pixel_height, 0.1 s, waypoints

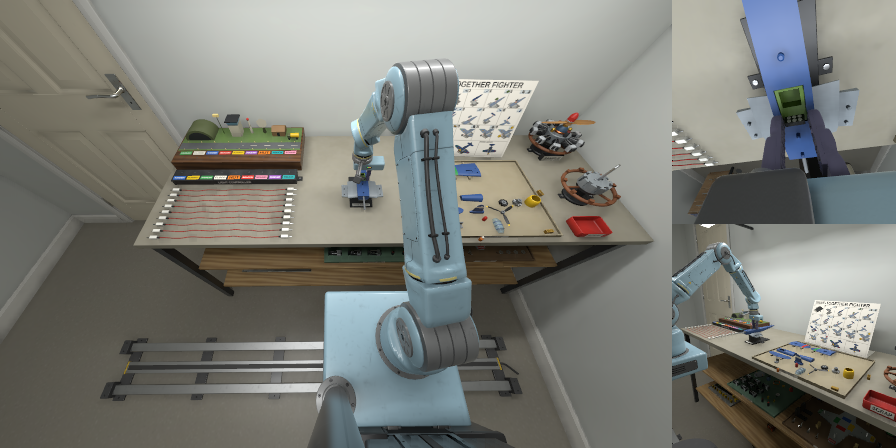R 88 618 591, -1 100 0, 100 1 0, 25. Base. Camera 722, 0 85 53, 100 0 0

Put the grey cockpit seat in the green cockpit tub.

R359172125499500499501 B500500500
